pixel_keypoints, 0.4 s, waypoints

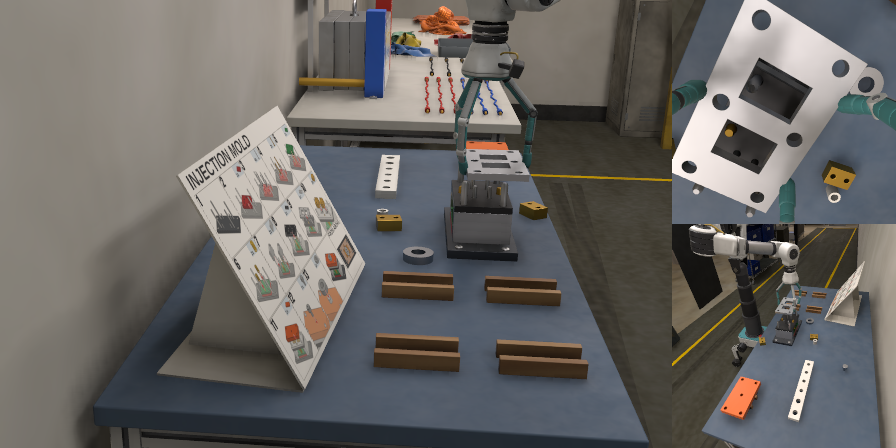R 250 -110 1454, -2 94 33, -99 -5 9, 111, tips 0 -77 198, 46 29 201, -45 30 200. Base. Camera 532, 1 -94 -33

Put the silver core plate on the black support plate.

R638299538666401538602397537t500538500i498475498m505473498 B500499500
